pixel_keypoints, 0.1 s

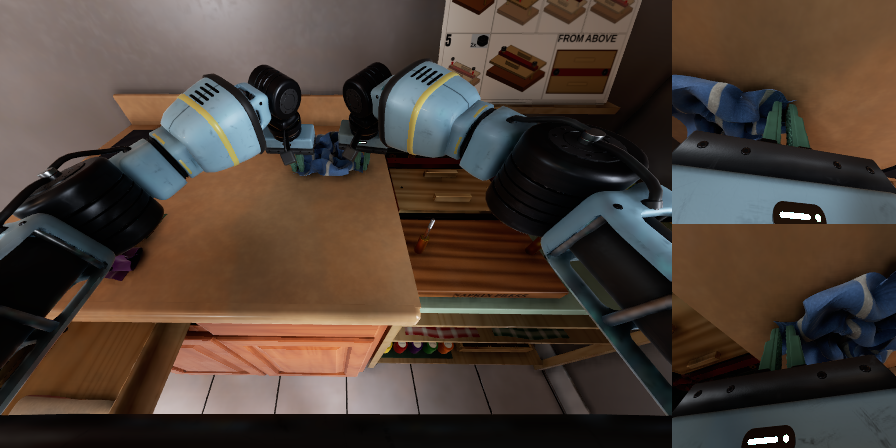R 69 -159 599, 5 39 92, -98 -15 12, 8. L -101 -153 593, 4 39 92, -100 -5 6, 8. Base. Head 0 49. Camera 1259, 0 -66 -75

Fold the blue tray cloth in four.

R528359507531413504518411506 L451362510455414508468415507 E501500
